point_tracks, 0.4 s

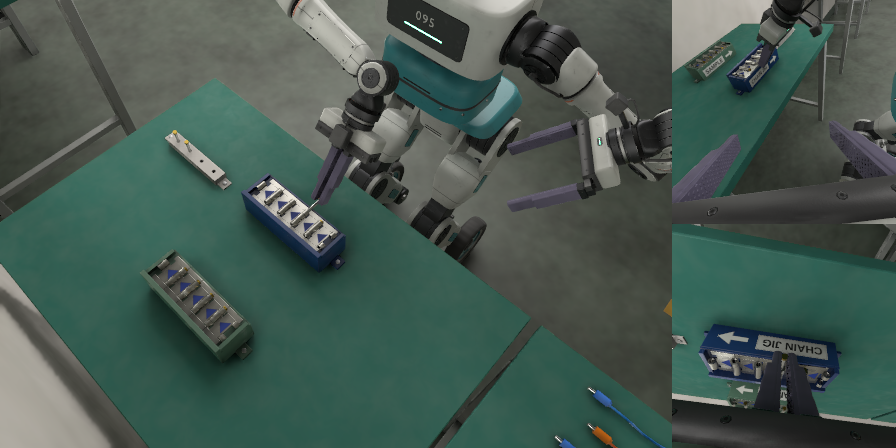R -30 -56 1048, -41 80 45, 74 58 -35, 8. L 334 -90 965, -78 22 58, 19 -81 56, 128. Base. Camera 1790, -1 -52 -86
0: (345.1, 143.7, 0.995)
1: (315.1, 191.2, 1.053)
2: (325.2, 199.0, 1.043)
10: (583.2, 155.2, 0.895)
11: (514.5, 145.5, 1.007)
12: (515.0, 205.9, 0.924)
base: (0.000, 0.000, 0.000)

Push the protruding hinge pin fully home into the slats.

0: (344.2, 144.2, 0.995)
1: (310.9, 189.6, 1.055)
2: (326.4, 201.6, 1.040)
10: (583.0, 155.3, 0.895)
11: (514.4, 145.6, 1.007)
12: (514.8, 206.1, 0.924)
